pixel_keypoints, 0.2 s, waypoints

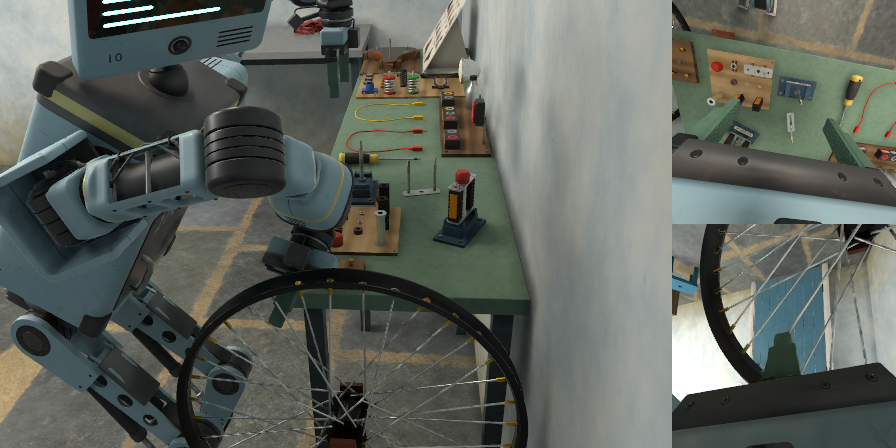R -91 147 977, -36 87 -34, 93 29 -24, 0. L 8 -296 1324, 5 88 47, 19 -47 86, 110. Base. Camera 1462, -5 -88 -47

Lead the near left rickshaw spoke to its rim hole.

R472526509437622513451630512 L500203500 B500500500
